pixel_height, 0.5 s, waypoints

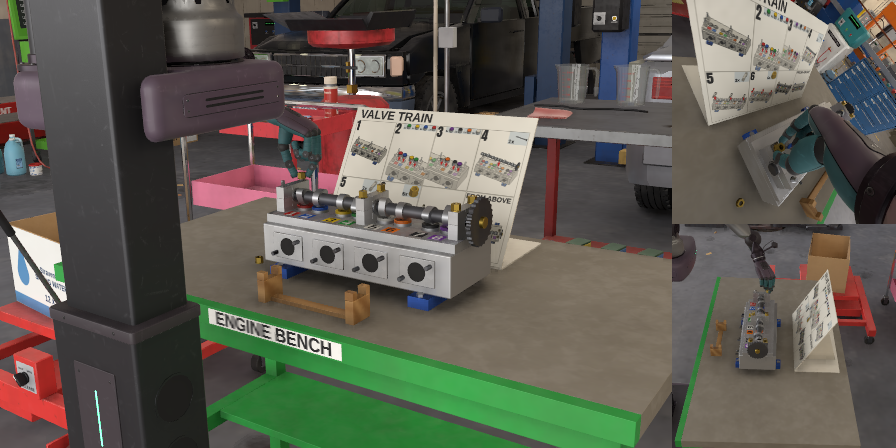R -76 323 1541, 0 100 -1, 100 0 -4, 5, tips 15 32 124, 16 61 126, 6 44 74, -10 40 66, -21 39 59. Base. Camera 499, -1 27 96, 100 3 0

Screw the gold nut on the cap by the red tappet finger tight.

R301170177501558500495t502513496i503483494m500500497r500500497l500500497 B500500500
